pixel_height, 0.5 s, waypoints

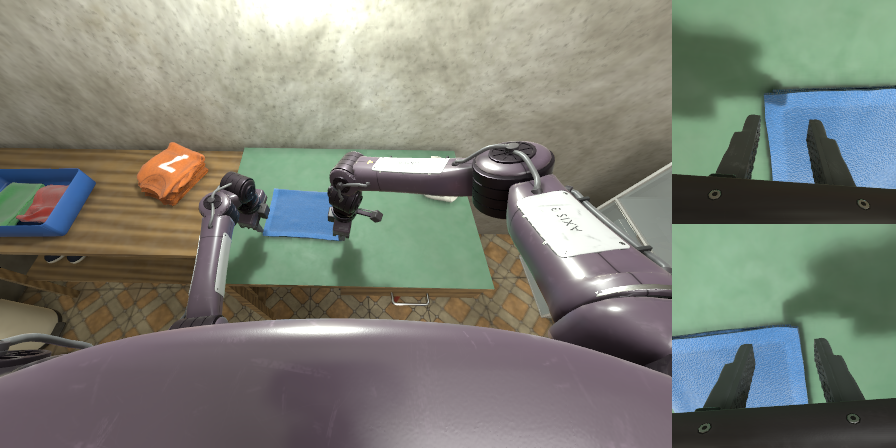R 24 697 379, 0 99 11, -18 11 -98, 48. L -239 702 406, 2 100 10, 19 -10 98, 38. Base. Head 0 60. Camera 779, 0 87 50, 100 0 0

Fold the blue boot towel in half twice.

R366220116500567508504 L259213092498570502500 B500500500 E500500
